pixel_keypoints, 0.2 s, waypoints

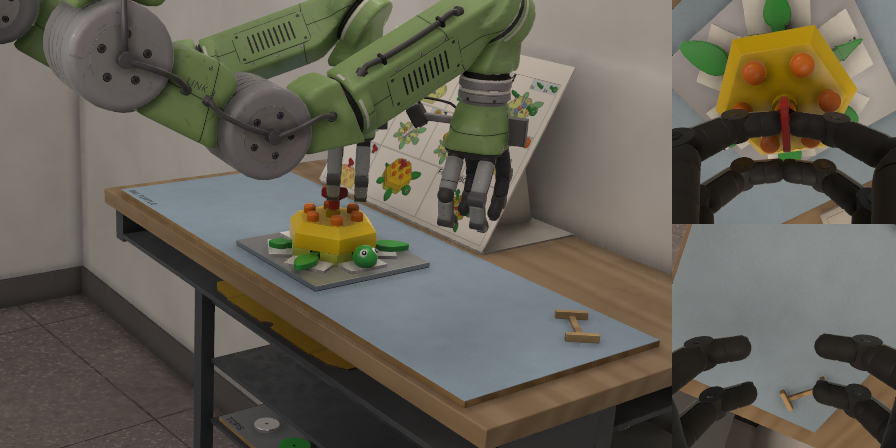R 161 1 1276, -5 95 31, 38 -27 88, 40, tips 19 -28 131, 18 28 131, -18 28 131, -18 -28 131. L 15 -32 1472, -5 95 31, 4 -31 95, 1, tips 19 9 130, 18 -8 130, -18 -6 129, -18 6 129. Base. Camera 522, 5 -95 -31

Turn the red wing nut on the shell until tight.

R643352500627509502640490499t500500500i500500500m500500500r500500500 L512337494511463492505468497t500492496i500514492m500511493r500488493 B500500500
